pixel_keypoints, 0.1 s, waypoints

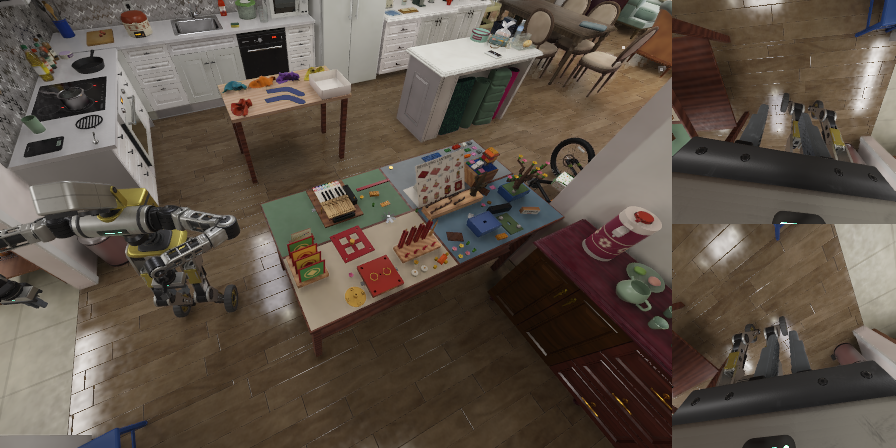R -1189 325 1125, -3 60 80, -99 7 -9, 15. L -651 281 1174, -2 60 80, -99 8 -9, 43. Base. Camera 1407, 3 -60 -80

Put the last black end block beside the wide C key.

R179601500210618500201619500 L332579500 B527501521
